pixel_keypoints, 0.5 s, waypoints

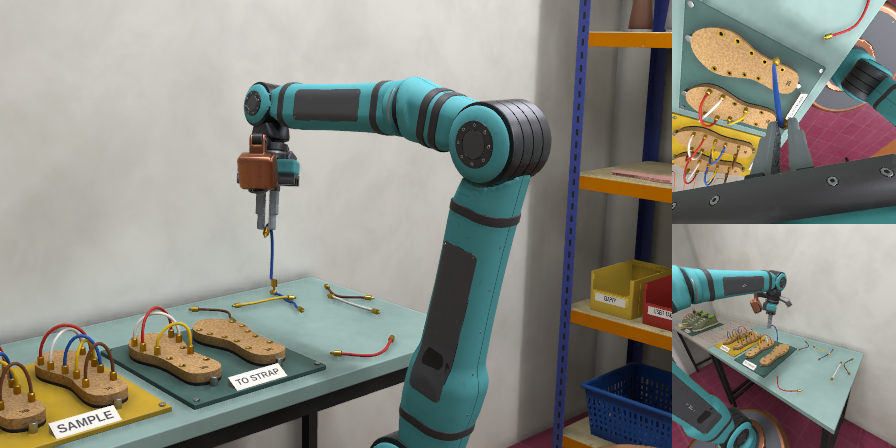R -131 -1 1722, -3 100 -4, 98 3 -17, 10. Camera 627, 1 -98 -21

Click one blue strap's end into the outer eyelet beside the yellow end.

R377428444373525461384525463
